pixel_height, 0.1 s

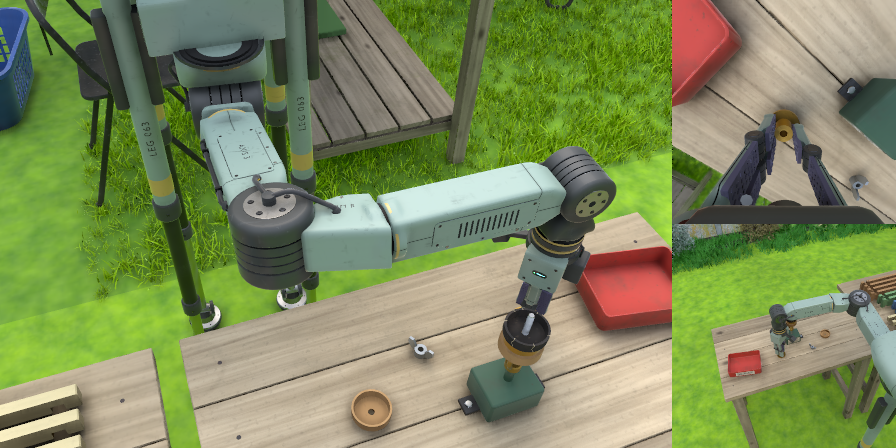R 286 762 556, 0 100 0, -52 0 -85, 20. Base. Camera 808, 0 72 69, 100 0 0

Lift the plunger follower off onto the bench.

R526311034500500500490 B500500500
